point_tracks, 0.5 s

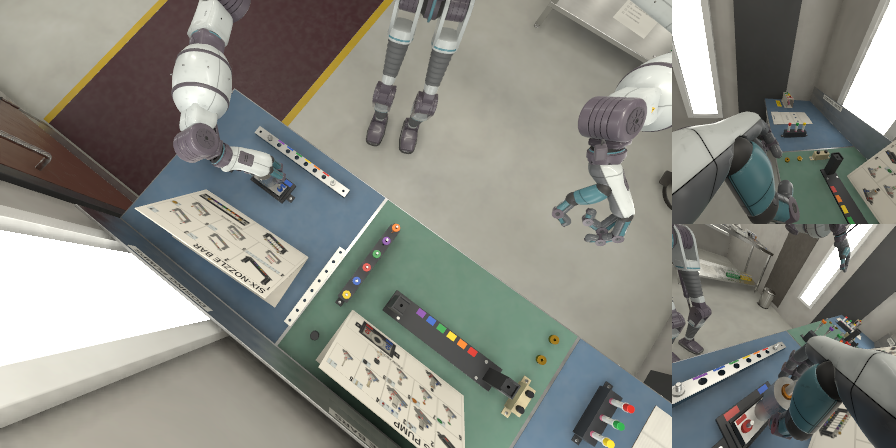R -220 -154 1087, 3 20 98, 98 18 -7, 54, tips 21 21 153, 33 95 155, 9 95 155. L 538 19 803, -36 66 66, -82 -56 12, 25, tips 24 -27 133, 25 -89 136, 9 -55 93. Base. Camera 2014, -1 -18 -98
0: (253.3, 157.9, 0.970)
1: (251.7, 170.6, 1.090)
2: (275.0, 174.8, 1.085)
3: (0.021, 0.021, 0.153)
4: (0.033, 0.095, 0.155)
5: (0.009, 0.095, 0.155)
10: (620.1, 193.2, 0.723)
11: (564.1, 225.6, 0.805)
12: (582.0, 236.8, 0.800)
13: (0.024, -0.027, 0.133)
14: (0.025, -0.089, 0.136)
15: (0.009, -0.055, 0.093)
base: (0.000, 0.000, 0.000)

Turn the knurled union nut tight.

0: (253.4, 158.3, 0.968)
1: (252.9, 174.1, 1.086)
2: (274.0, 171.3, 1.086)
3: (0.021, 0.022, 0.154)
4: (0.033, 0.091, 0.155)
5: (0.009, 0.085, 0.154)
10: (620.6, 193.2, 0.723)
11: (564.6, 225.7, 0.805)
12: (582.3, 236.8, 0.799)
13: (0.024, -0.026, 0.133)
